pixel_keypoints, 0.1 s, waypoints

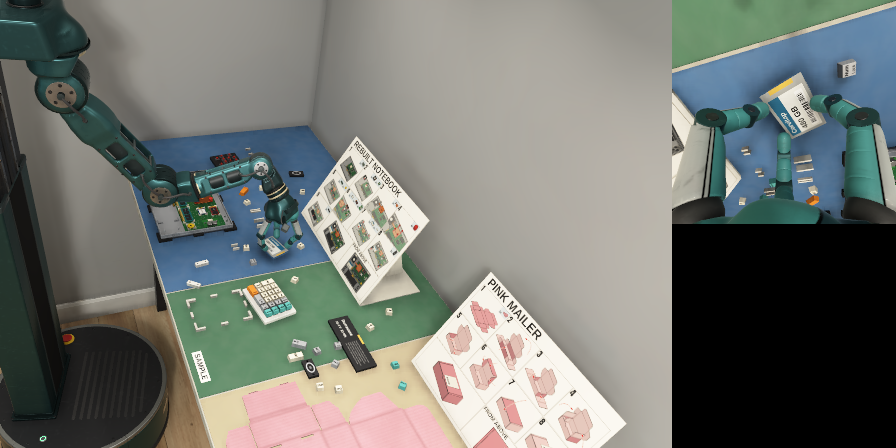R -166 48 1716, -14 78 60, -93 -31 19, 51, tips 0 -29 150, 37 22 153, -26 15 151. Base. Camera 1139, 14 -78 -61

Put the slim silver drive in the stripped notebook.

R445471497451525498432516497t500504499i481489495m508496496 B500500500
